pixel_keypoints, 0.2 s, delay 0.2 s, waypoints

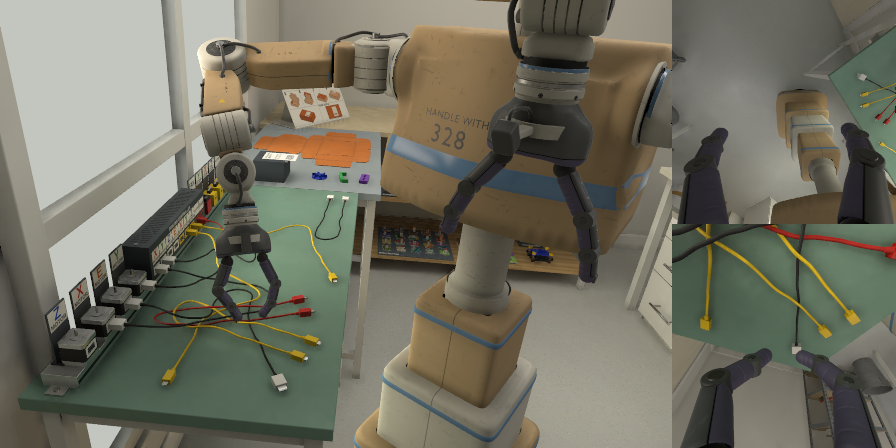R -146 149 837, 10 99 0, 94 -10 33, 27, tips 0 -22 146, 0 21 146. L 184 20 508, -5 91 42, -77 -30 57, 126, tips 0 75 146, 0 -74 147. Base. Camera 583, 5 -91 -42

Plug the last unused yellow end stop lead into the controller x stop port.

R428550488440657494460636522t500500500i500499500 L701357499612495499749565499
